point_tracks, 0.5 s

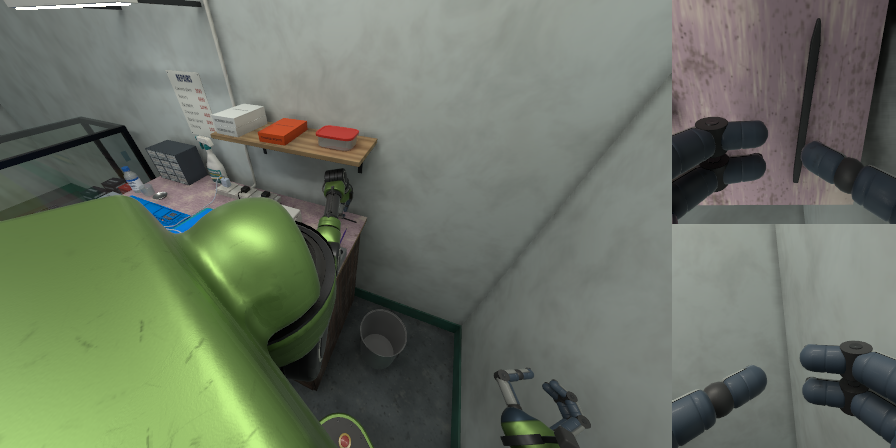R 404 300 443, 61 -57 54, 79 41 -46, 20, tips 0 -19 129, 12 18 131, -12 18 131. L 35 -46 1051, 0 75 66, 49 -58 66, 20, tips 0 19 130, 12 -18 131, -12 -18 131. Base. Head 59 41. Camera 1342, 0 -75 -66
0: (531.1, 442.0, 0.377)
1: (527.4, 367.8, 0.452)
2: (551.9, 382.4, 0.434)
3: (0.000, -0.019, 0.129)
4: (0.012, 0.018, 0.131)
5: (-0.012, 0.018, 0.131)
10: (343.1, 191.6, 0.972)
11: (344.4, 210.8, 1.064)
12: (340.4, 215.5, 1.038)
13: (0.000, 0.019, 0.130)
14: (0.012, -0.018, 0.131)
15: (-0.012, -0.018, 0.131)
base: (0.000, 0.000, 0.000)
head: (1.027, 0.722)

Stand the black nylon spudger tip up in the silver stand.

0: (531.1, 441.9, 0.377)
1: (527.4, 367.7, 0.452)
2: (551.8, 382.3, 0.434)
10: (344.0, 192.1, 0.985)
11: (345.2, 211.1, 1.077)
12: (341.3, 215.7, 1.051)
13: (0.000, 0.020, 0.130)
